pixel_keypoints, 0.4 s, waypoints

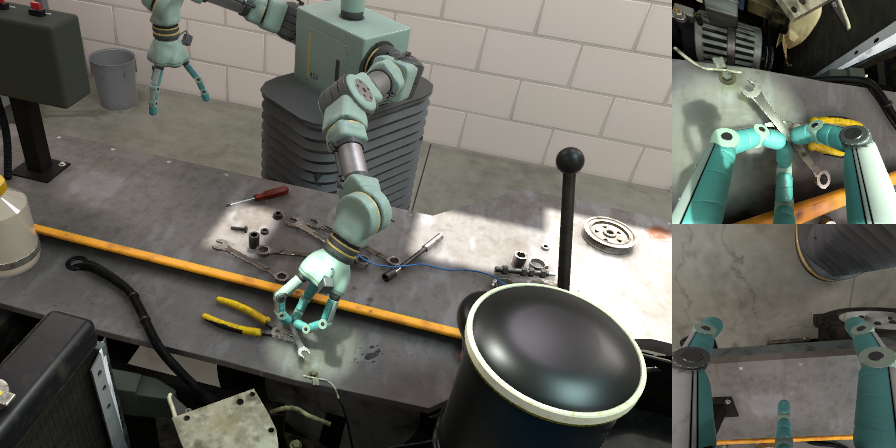R -405 -314 1485, -9 79 60, 65 50 -57, 142, tips 0 -82 147, 71 41 147, -71 41 147. L -77 180 1067, -53 84 14, -73 -37 -57, 4, tips 0 16 133, 6 -4 132, -7 -3 132. Camera 796, 9 -80 -60

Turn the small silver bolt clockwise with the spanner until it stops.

R332238500 L498578485457660487466665484t500497497i496502497m503501498
